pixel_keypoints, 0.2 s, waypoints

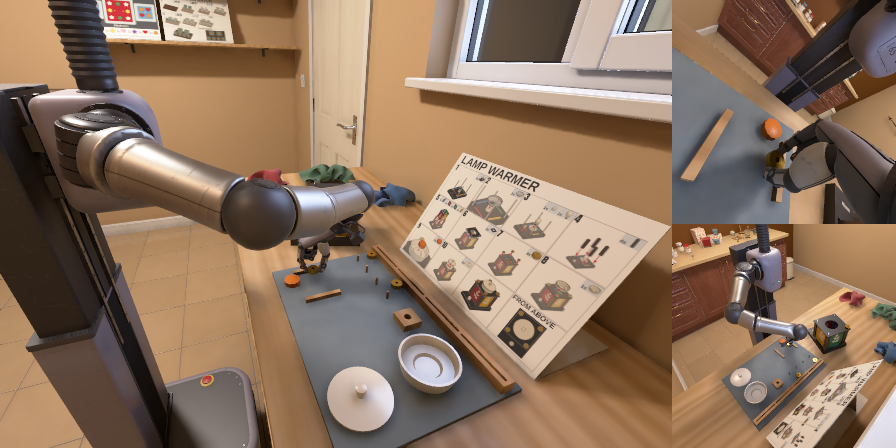R -54 102 713, -2 89 46, -100 -2 -1, 11, tips 13 22 105, 13 56 106, 5 37 63, -8 34 55. Base. Camera 458, 2 -88 -47

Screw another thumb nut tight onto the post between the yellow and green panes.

R483462502488533500478532504t501518493i502481494m500500498r500500498 B500500500
